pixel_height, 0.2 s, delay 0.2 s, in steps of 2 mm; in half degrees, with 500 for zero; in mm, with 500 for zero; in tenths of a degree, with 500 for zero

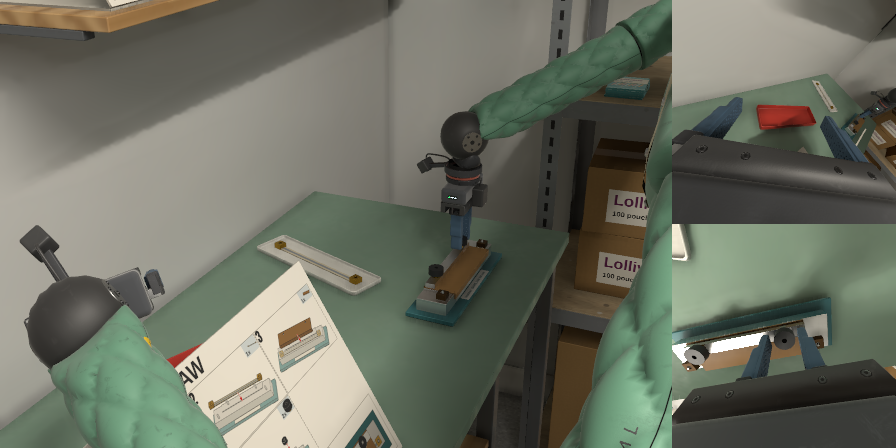R 219 694 1417, 0 100 0, 45 0 89, 37. L -280 455 800, -20 38 90, 93 -22 30, 110. Base. Camera 1584, -1 42 91, 100 3 0

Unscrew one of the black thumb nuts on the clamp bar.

R460236445500500500498 L101298564500500500500 B500500500
